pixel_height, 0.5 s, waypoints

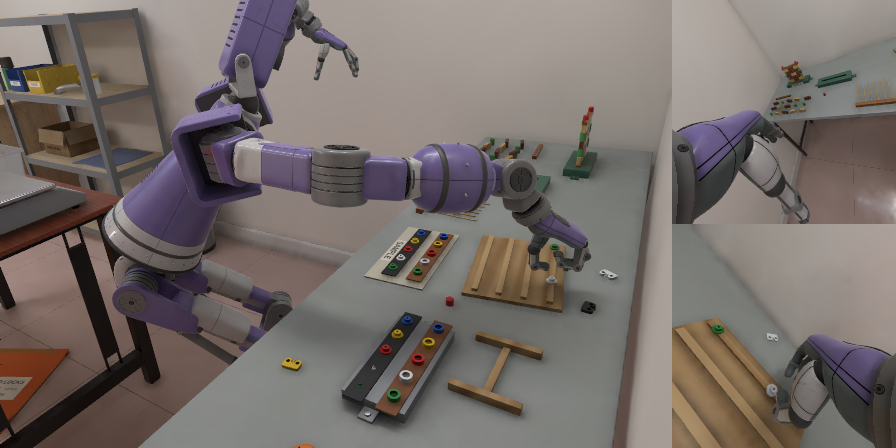R 380 503 790, 0 100 0, 99 0 -12, 12, tips 18 28 106, 17 66 107, 6 43 74, -10 40 66. L -15 232 1539, 0 100 0, -99 0 -13, 96, tips 15 12 123, 21 -106 124, 4 -106 125, -13 -107 122. Camera 541, -3 43 90, 100 6 0

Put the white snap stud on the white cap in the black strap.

R551282012500500500499i500500500m500500500r500499500 L335074309
